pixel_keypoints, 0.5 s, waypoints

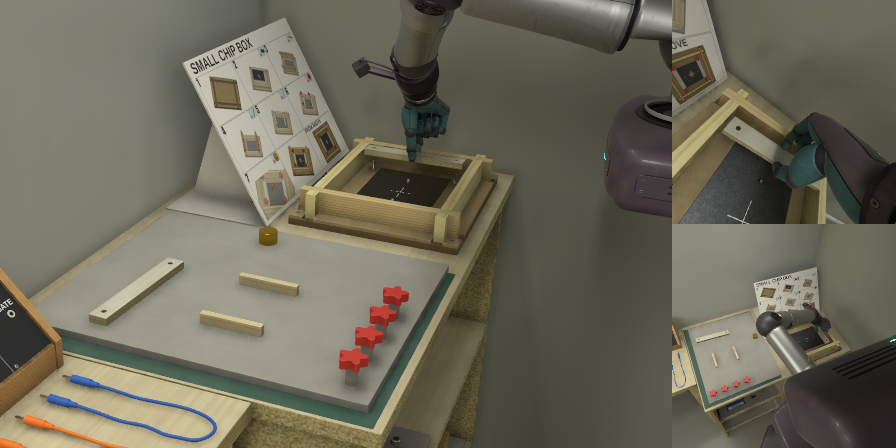R 148 -137 1687, -3 91 41, 34 -37 86, 12, tips 15 29 124, 15 67 125, 7 45 63, -10 43 56, -22 42 51. Base. Camera 630, 4 -91 -41

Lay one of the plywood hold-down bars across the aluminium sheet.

R582303502576399505579393499t501512497i501488497m500500501r500499500l501499501 B499501500
